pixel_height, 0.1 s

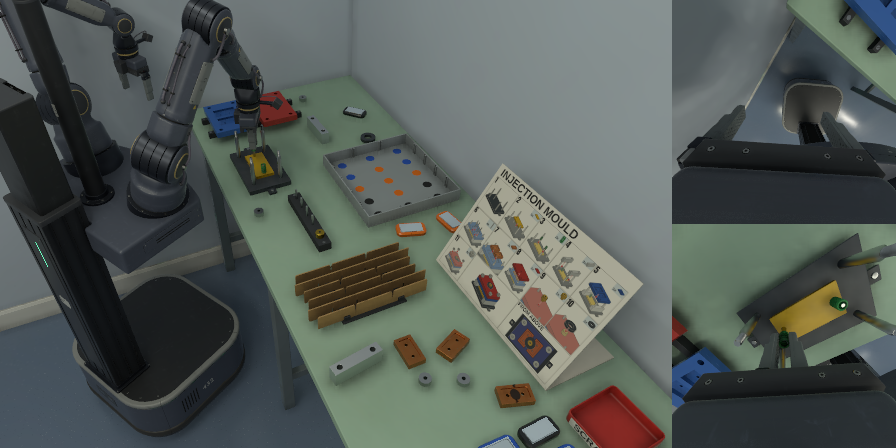R -256 983 1452, 0 100 0, -2 0 -100, 14. L -636 898 1626, 0 100 0, 80 0 -60, 110. Base. Camera 1058, 0 67 74, 100 0 0

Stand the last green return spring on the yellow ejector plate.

R252143072500500500487 L137089160500500500500 B500500500
